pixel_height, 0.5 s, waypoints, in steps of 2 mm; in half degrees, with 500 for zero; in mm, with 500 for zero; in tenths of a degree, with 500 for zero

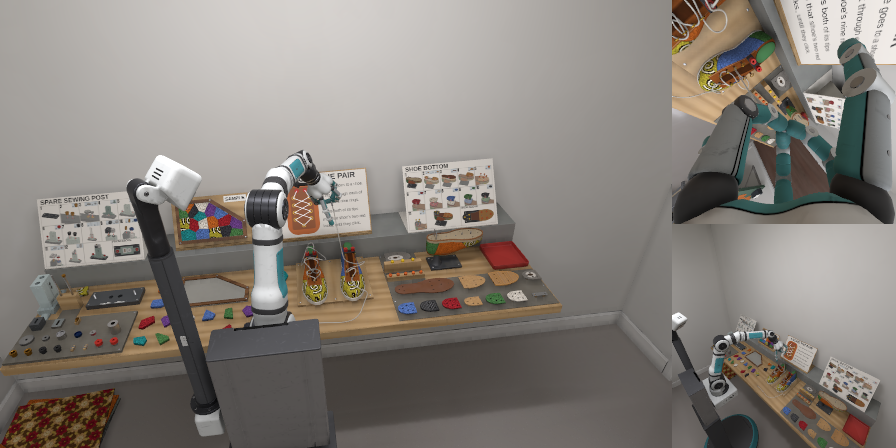R -56 811 1481, 39 83 39, 88 -46 10, 1, tips 0 -7 131, 89 -29 145, 6 6 133, -6 7 133, -98 -32 141. Base. Camera 1203, -3 53 85, 100 5 0

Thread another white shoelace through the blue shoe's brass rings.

R330183231548552510499t500504497i500500500m496496496r505495496l508502504 B500500500
